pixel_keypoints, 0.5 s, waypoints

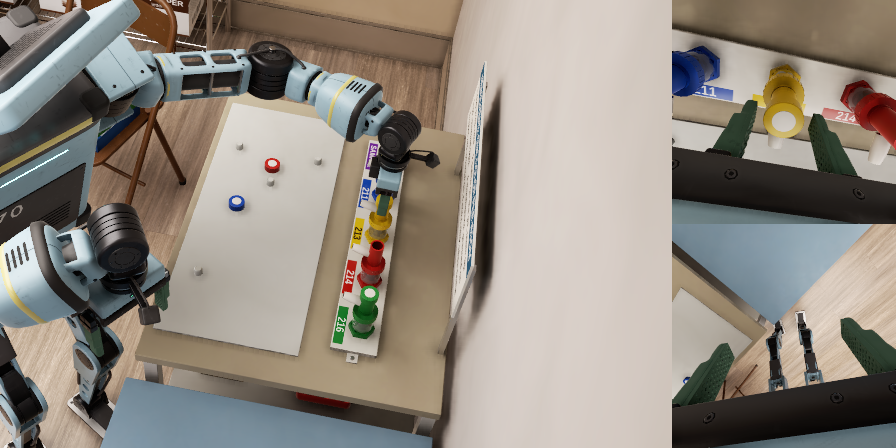R -312 151 1284, -11 64 76, -68 51 -53, 110. L 107 -53 1890, -11 64 76, -18 74 -65, 54. Base. Camera 1534, 11 -64 -76

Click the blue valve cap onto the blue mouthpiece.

R288577500 L547400497536476496541438498 B500500500
